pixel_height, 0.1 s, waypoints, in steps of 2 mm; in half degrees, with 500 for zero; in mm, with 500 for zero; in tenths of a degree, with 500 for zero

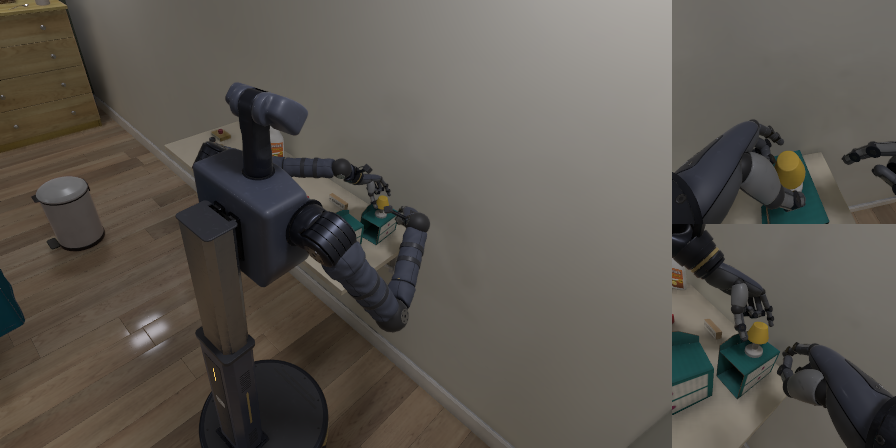R 289 976 1179, -22 92 33, 34 -25 91, 0, tips 33 78 95, 29 109 121, 5 40 64, -10 37 59, -22 38 54. L 238 958 1316, 49 83 -26, -60 10 -79, 52, tips 15 -1 125, 15 -92 126, 6 -43 74, -10 -40 66, -22 -39 59. Base. Camera 2008, 4 64 77, 100 -6 0

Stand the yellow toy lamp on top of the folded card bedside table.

R397225516t500500500i500500500m500500500r500500500l500499500 L381196531500499500501t500500500i500500500m500499499r500500500l500500500 B500500500
